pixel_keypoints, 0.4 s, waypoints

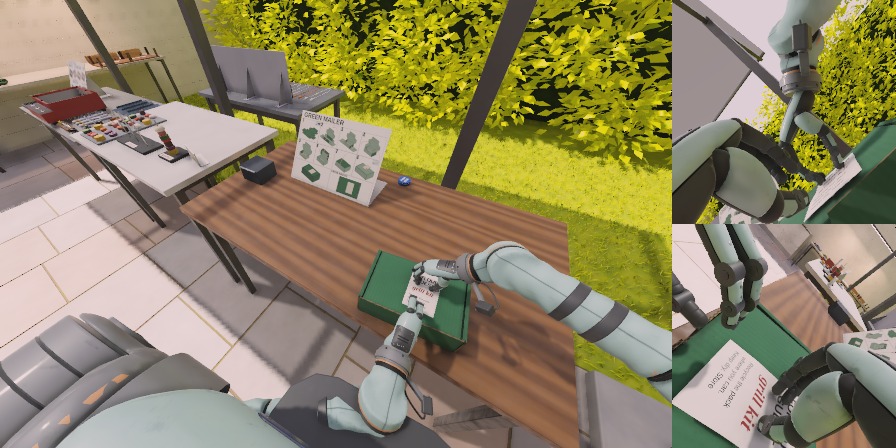R 229 155 573, -3 66 75, -81 -46 37, 21, tips 13 23 104, 18 57 105, 4 57 105. L 174 195 507, 38 -11 92, -24 95 22, 17, tips 13 -24 104, 18 -54 105, 3 -54 105. Base. Head 26 42. Camera 621, -3 -69 -72

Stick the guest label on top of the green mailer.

R605555512596599508578583512t501496500i500500500m500500500 L528627518538613517545578514t500511500i500488500m500488500 B500500500
